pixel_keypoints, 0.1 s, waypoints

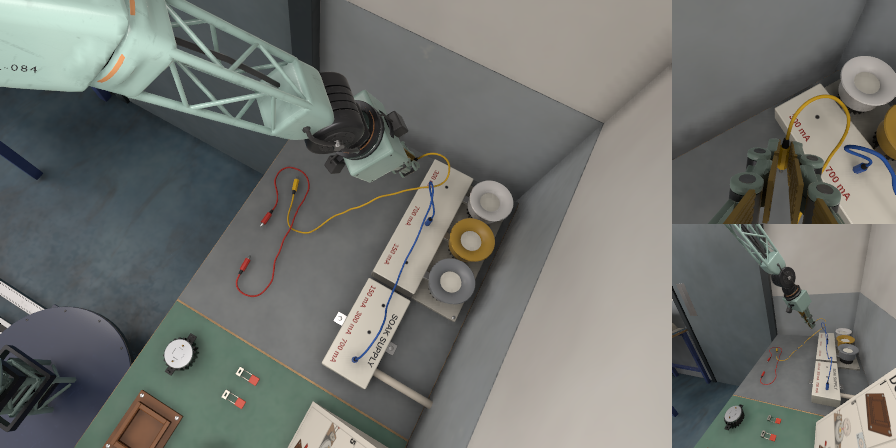R 146 -128 918, 47 7 88, 36 90 -26, 11. Base. Camera 969, 4 -33 -94

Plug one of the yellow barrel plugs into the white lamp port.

R548403521575406507580422508 B500500500
